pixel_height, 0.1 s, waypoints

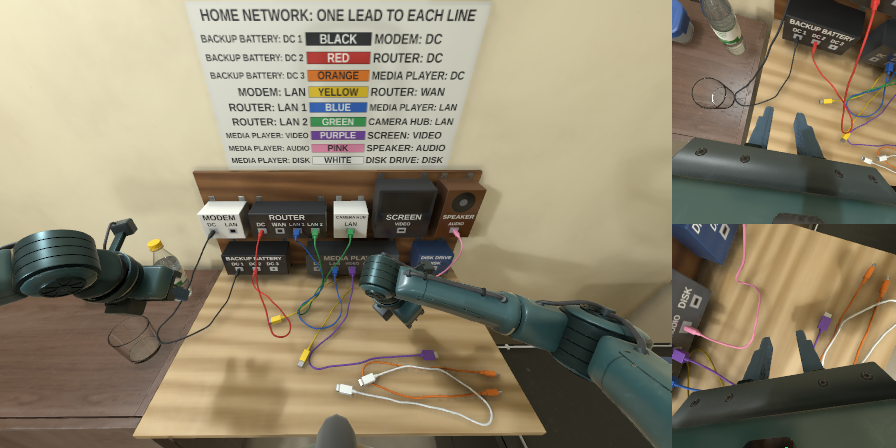R 159 484 343, 40 87 28, 57 0 -82, 34. L -318 370 299, 0 87 49, 100 0 1, 30. Base. Head 0 34. Camera 589, 0 56 83, 100 0 0

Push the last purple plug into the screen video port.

R417323088500534499500 L171294218 B500500500 E500498
